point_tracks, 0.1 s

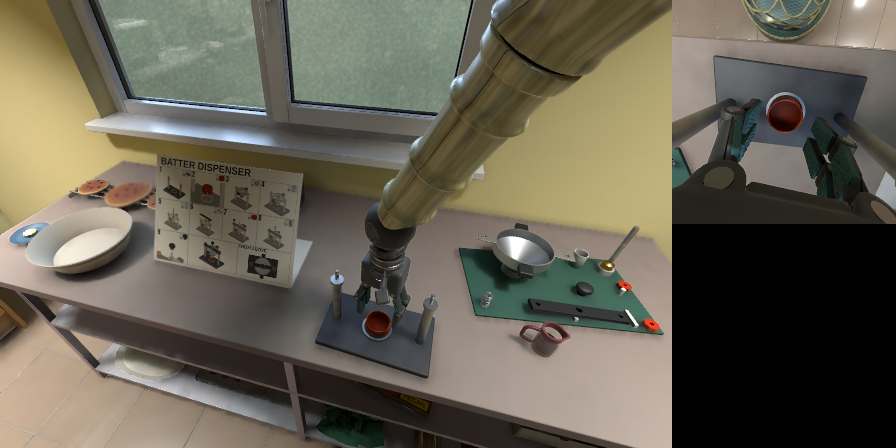R 96 180 683, 2 78 63, -88 -28 37, 66. Base. Camera 663, 0 -78 -63
0: (384.2, 268.4, 0.607)
1: (398.9, 314.6, 0.667)
2: (361.4, 299.3, 0.699)
base: (0.000, 0.000, 0.000)

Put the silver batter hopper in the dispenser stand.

0: (391.4, 247.3, 0.576)
1: (406.1, 297.9, 0.635)
2: (366.6, 282.7, 0.667)
